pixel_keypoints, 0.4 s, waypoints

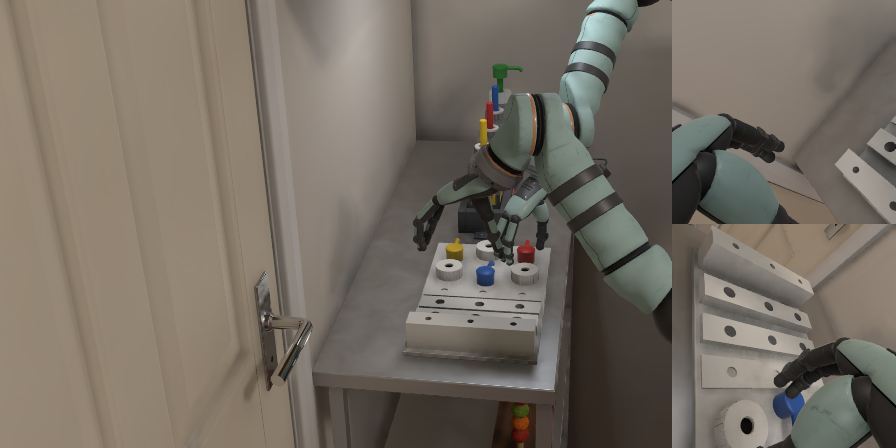R 293 41 1620, 7 89 44, -85 29 -44, 54, tips 12 6 104, 20 72 106, 6 72 105. L 165 25 1375, 7 90 43, 95 7 -31, 81, tips 13 10 103, 18 -89 104, 3 -89 105. Base. Camera 828, -7 -90 -44

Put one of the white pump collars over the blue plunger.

R685465509704556509666579508t500500500i500500500m500500500 L621402500660532500586523500 B500500500
